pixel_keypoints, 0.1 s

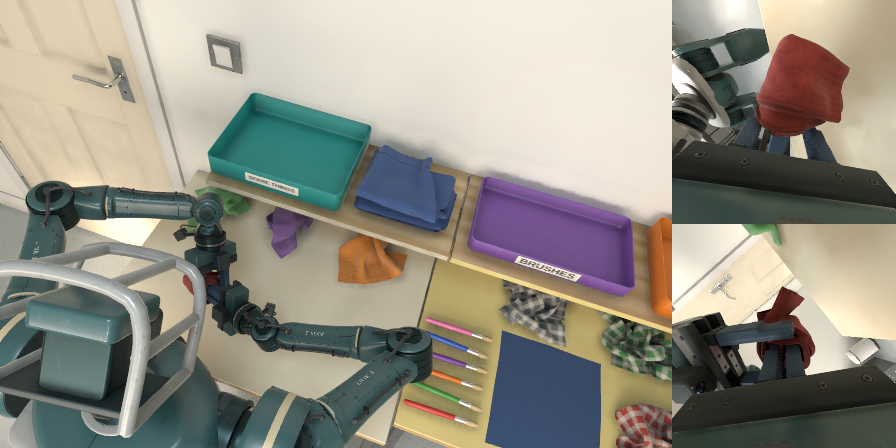R -303 151 1112, -77 -39 51, -16 88 44, 7. L -284 163 1103, -4 94 34, 62 -24 75, 52. Base. Camera 1167, 7 -60 -80

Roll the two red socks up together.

R404632500370585499370604501 L376528497392590502363611492 B500500500
